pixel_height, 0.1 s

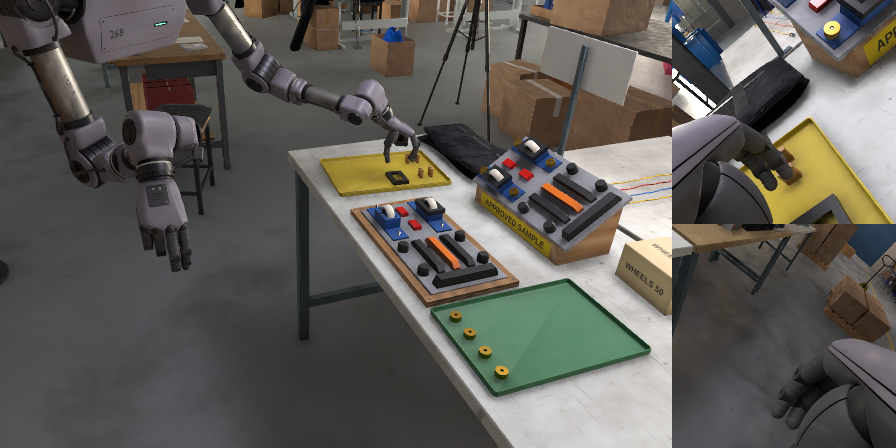R -264 559 831, 0 100 0, 36 0 -93, 29, tips 15 25 124, 22 69 125, 5 69 125, -11 40 66, -27 38 60. L 209 692 1590, 0 100 -1, -96 0 -27, 61, tips 15 -9 124, 24 -85 126, 5 -84 125, -11 -40 66, -27 -38 59. Base. Camera 773, 1 50 86, 100 -2 0

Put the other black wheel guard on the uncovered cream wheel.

R178256214500500500501t500500500i500500500m500499500r500500499l500500499 L398160066500500500499t500499500i500500500r500499499l500500500 B500500500
